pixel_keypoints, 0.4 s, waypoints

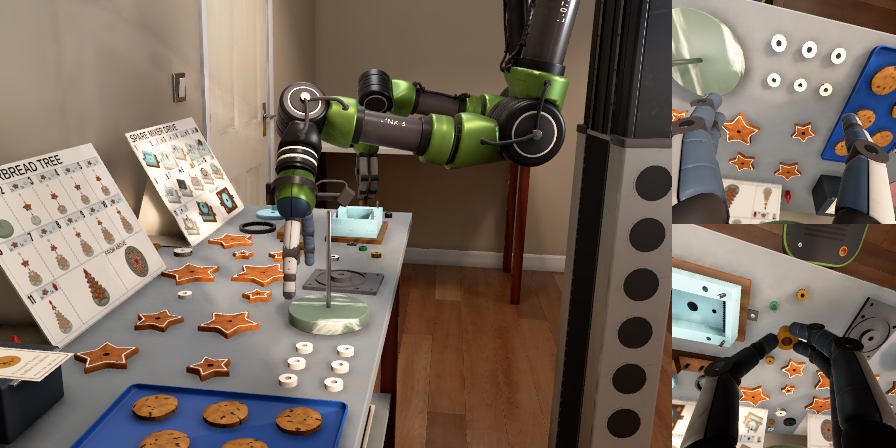R 64 -73 1537, -2 98 22, 19 21 -96, 13, tips 0 -14 145, 12 14 146, -12 17 147. L -59 70 1000, -1 97 25, -7 25 -97, 126, tips 0 75 145, 12 -74 147, -12 -74 147. Base. Camera 1302, 1 -97 -25

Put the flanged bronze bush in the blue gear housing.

R526353576523426570525427579t500519491i500486494m500481492 L459451500m500500500
